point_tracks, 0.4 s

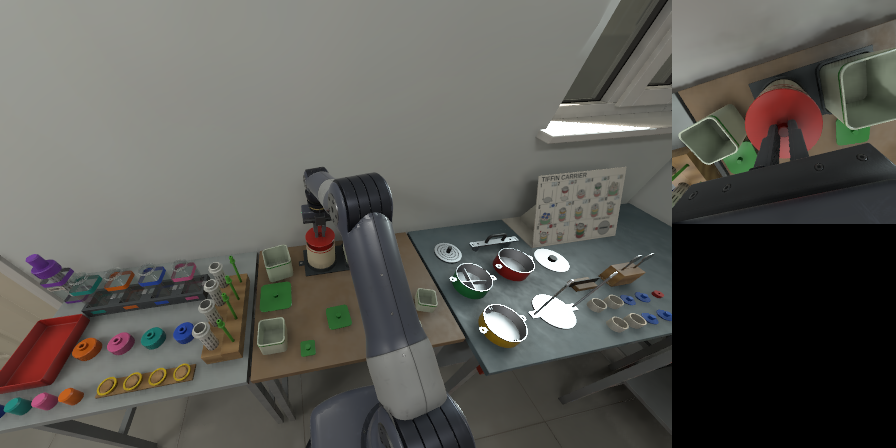R -58 33 876, 0 74 67, 98 -12 13, 15. Base. Camera 769, 0 -74 -67
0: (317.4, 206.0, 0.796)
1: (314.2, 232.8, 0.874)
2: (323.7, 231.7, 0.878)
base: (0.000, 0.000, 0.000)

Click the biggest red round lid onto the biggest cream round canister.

0: (317.7, 209.2, 0.806)
1: (315.6, 235.4, 0.884)
2: (322.9, 234.4, 0.888)
